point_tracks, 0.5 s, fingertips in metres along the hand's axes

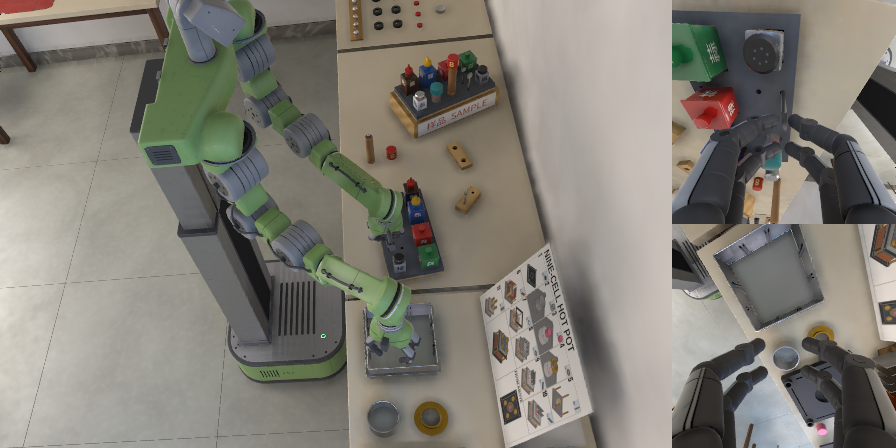R 135 294 1471, 11 56 82, 92 25 -30, 40, tips 19 -28 146, 18 28 147, -18 28 146, -18 -28 146. L 143 23 1812, 8 29 95, -98 20 2, 8, tips 18 12 146, 18 -12 146, -18 -10 146, -18 9 146. Base. Camera 1612, -11 -57 -82
0: (390.5, 326.0, 1.373)
1: (380.4, 344.0, 1.480)
2: (404.6, 351.9, 1.462)
3 thumb: (0.019, -0.028, 0.146)
4 index: (0.018, 0.028, 0.147)
5 middle: (-0.018, 0.028, 0.146)
6 ring: (-0.018, -0.028, 0.146)
10: (384.3, 218.6, 1.698)
11: (379.7, 231.9, 1.812)
12: (389.3, 230.0, 1.812)
13 thumb: (0.018, 0.012, 0.146)
14 index: (0.018, -0.012, 0.146)
15 middle: (-0.018, -0.010, 0.146)
16 ring: (-0.018, 0.009, 0.146)
base: (0.000, 0.000, 0.000)

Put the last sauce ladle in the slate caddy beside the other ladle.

0: (390.5, 326.1, 1.373)
1: (380.4, 344.0, 1.480)
2: (404.6, 352.0, 1.462)
3 thumb: (0.018, -0.028, 0.146)
5 middle: (-0.018, 0.028, 0.147)
10: (383.9, 218.2, 1.696)
11: (378.0, 231.8, 1.810)
12: (390.3, 229.3, 1.810)
13 thumb: (0.018, 0.015, 0.146)
14 index: (0.018, -0.017, 0.146)
15 middle: (-0.018, -0.016, 0.146)
16 ring: (-0.018, 0.016, 0.146)
